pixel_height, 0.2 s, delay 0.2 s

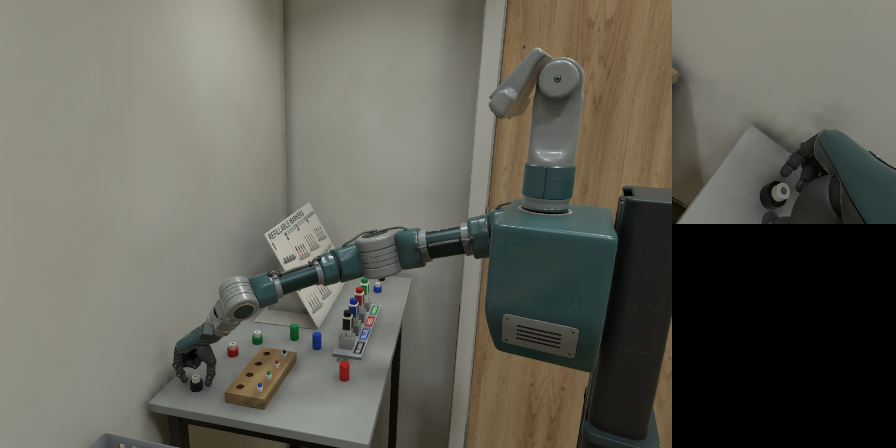R -302 593 892, 0 100 0, -97 0 24, 26, tips 15 19 124, 15 75 126, 6 43 74, -10 40 66, -21 40 59. Base. Camera 617, 0 26 97, 100 -1 0

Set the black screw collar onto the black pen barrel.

R195380019500500500496t500503500i500496500m500500500r500500500l500500500 B500500500
